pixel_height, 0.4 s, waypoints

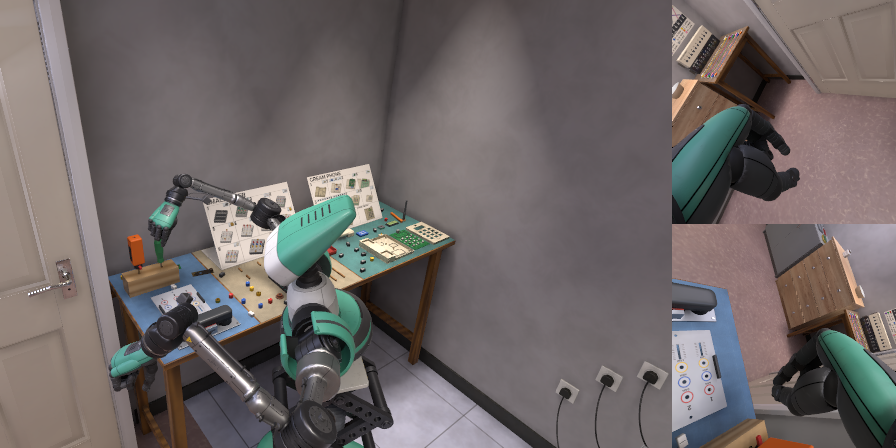R -529 808 1353, -25 97 2, -13 -1 -99, 0, tips 15 40 124, 18 51 126, 6 44 68, -10 41 60, -22 40 55. L -359 774 700, 0 100 0, 100 0 -1, 8, tips 15 -30 124, 15 -63 125, 7 -44 74, -10 -40 66, -21 -39 60. Base. Camera 1065, 4 45 89, 100 -8 0

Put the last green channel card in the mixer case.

R161239257499509499500t500493499i499508500m500499505r500500502l501498503 L136384289500500500499t500500500i501501500m500500500r500500499l501500499 B500500500
